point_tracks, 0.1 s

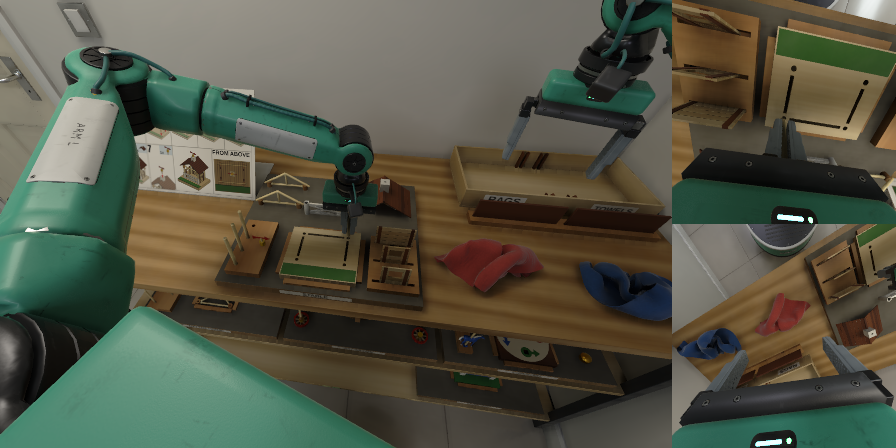R 339 -102 454, 0 68 73, -90 -32 30, 110. L 30 9 672, 0 69 73, -99 -10 9, 7. Camera 573, 0 -69 -72
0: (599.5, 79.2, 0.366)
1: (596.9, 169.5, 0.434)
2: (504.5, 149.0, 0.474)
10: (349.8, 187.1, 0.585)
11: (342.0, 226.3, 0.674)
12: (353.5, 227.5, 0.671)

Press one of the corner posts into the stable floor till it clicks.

0: (599.6, 79.2, 0.366)
1: (597.1, 169.5, 0.434)
2: (504.6, 149.0, 0.473)
10: (349.7, 187.5, 0.586)
11: (343.5, 226.8, 0.674)
12: (351.9, 227.7, 0.672)
